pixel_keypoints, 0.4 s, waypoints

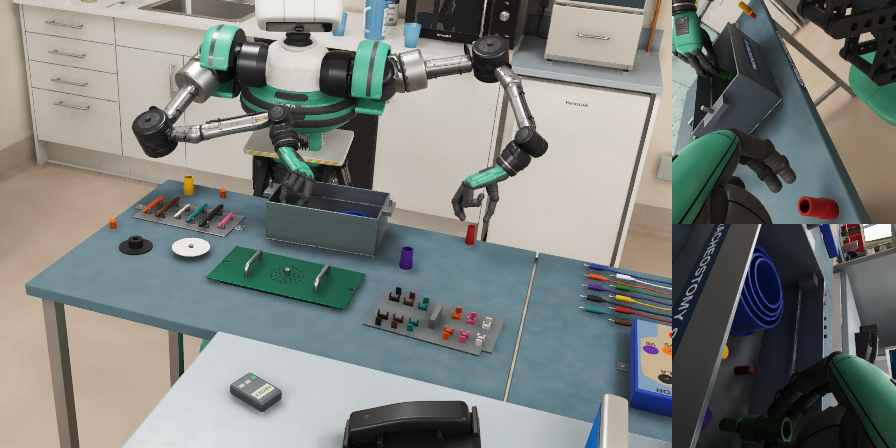R -112 -42 1911, -35 94 -1, 80 30 -52, 13, tips 15 33 124, 24 61 126, 6 61 125, -10 42 56, -22 42 51. L 333 -19 1928, -10 97 24, 98 13 -15, 40, tips 15 -19 124, 24 -74 126, 6 -74 125, -10 -40 66, -22 -39 60. Base. Camera 1750, 6 -89 -45

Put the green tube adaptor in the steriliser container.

R468404499449474500456477503t502515495i499492498m501494498r500500500l500500500 L643414500650489500622483500t500500500r500500500l500500500
